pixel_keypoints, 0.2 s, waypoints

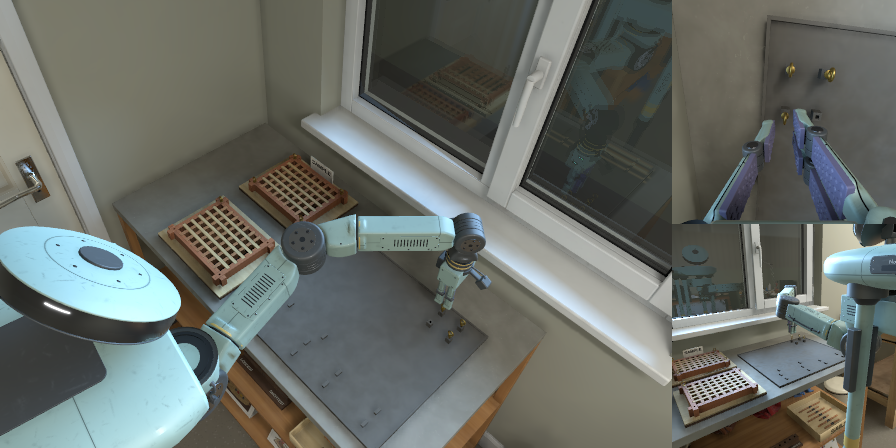R 281 183 1404, -4 66 75, -64 56 -52, 20. Base. Camera 1250, 4 -66 -75

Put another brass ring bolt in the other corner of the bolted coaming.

R617571510613606509603620510 B500500500
